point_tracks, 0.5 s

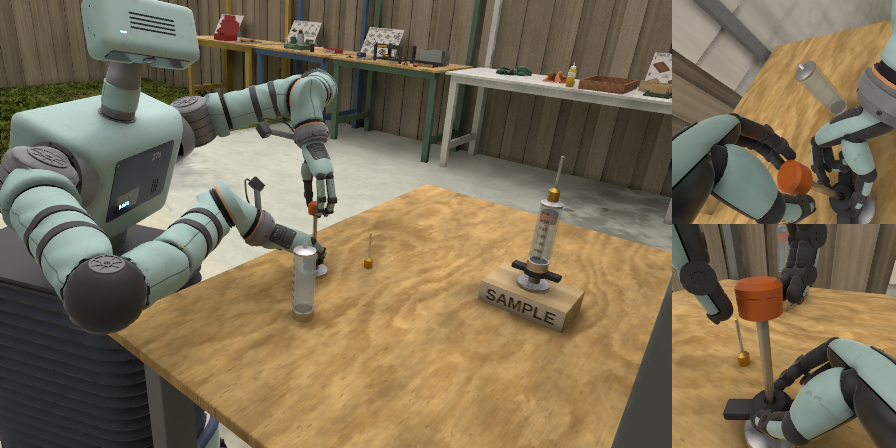R -45 58 972, 33 41 85, 86 24 -45, 13, tips 16 21 104, 16 56 106, 5 38 53. L -36 -32 941, -6 92 40, -51 -37 78, 35, tips 13 -16 104, 21 -63 105, 6 -64 105. Base. Camera 480, 5 -92 -39
0: (285.2, 228.2, 0.870)
1: (304.2, 251.3, 0.980)
2: (318.7, 256.0, 0.965)
3: (0.016, 0.021, 0.104)
4: (0.016, 0.056, 0.106)
5: (0.005, 0.038, 0.053)
10: (318.3, 141.2, 0.893)
11: (308.2, 200.4, 0.962)
12: (322.6, 210.7, 0.920)
13: (0.013, -0.016, 0.104)
14: (0.021, -0.063, 0.105)
15: (0.006, -0.064, 0.105)
base: (0.000, 0.000, 0.000)

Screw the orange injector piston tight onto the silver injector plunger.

0: (285.5, 229.9, 0.872)
1: (307.0, 253.8, 0.978)
2: (315.8, 256.7, 0.969)
3: (0.015, 0.042, 0.098)
4: (0.017, 0.034, 0.097)
10: (317.8, 141.2, 0.893)
11: (303.4, 204.7, 0.941)
12: (326.7, 206.6, 0.938)
13: (0.013, -0.023, 0.104)
14: (0.020, -0.058, 0.105)
15: (0.006, -0.057, 0.105)
